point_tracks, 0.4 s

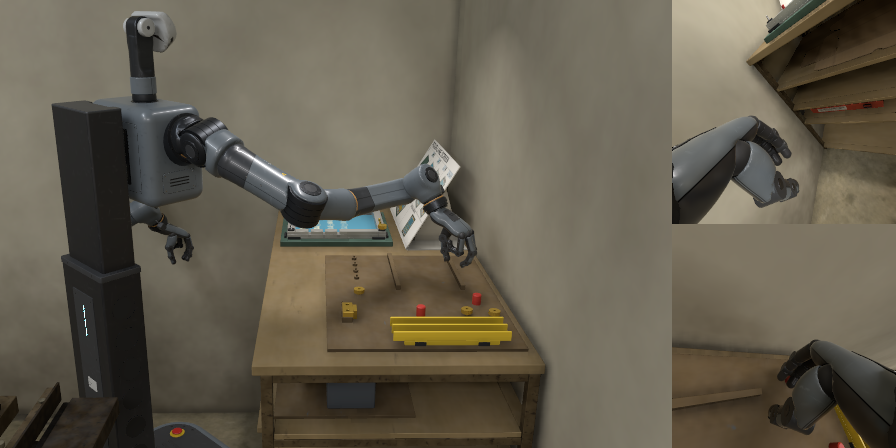R 311 90 1735, -2 95 31, 79 20 -58, 35, tips 17 21 123, 26 72 125, 6 72 124, -13 40 66. L -521 114 2230, -1 95 31, -69 22 -69, 30, tips 17 -24 124, 26 -70 125, 6 -70 125, -13 -41 66. Base. Camera 1597, 1 -95 -31
0: (458.6, 213.4, 1.697)
1: (445.8, 255.1, 1.751)
2: (464.6, 260.0, 1.719)
3: (0.017, 0.021, 0.123)
4: (0.026, 0.072, 0.125)
5: (0.006, 0.072, 0.124)
6: (-0.013, 0.040, 0.066)
10: (176.3, 223.0, 2.192)
11: (172.3, 259.1, 2.212)
12: (185.0, 255.3, 2.247)
13: (0.017, -0.024, 0.124)
14: (0.026, -0.070, 0.125)
15: (0.006, -0.070, 0.125)
16: (-0.013, -0.041, 0.066)
base: (0.000, 0.000, 0.000)

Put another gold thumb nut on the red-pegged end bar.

0: (485.4, 230.1, 1.599)
1: (471.6, 273.6, 1.654)
2: (491.5, 279.3, 1.621)
6: (-0.013, 0.041, 0.066)
10: (176.3, 223.0, 2.192)
11: (172.3, 259.2, 2.213)
12: (185.1, 255.3, 2.247)
15: (0.006, -0.070, 0.124)
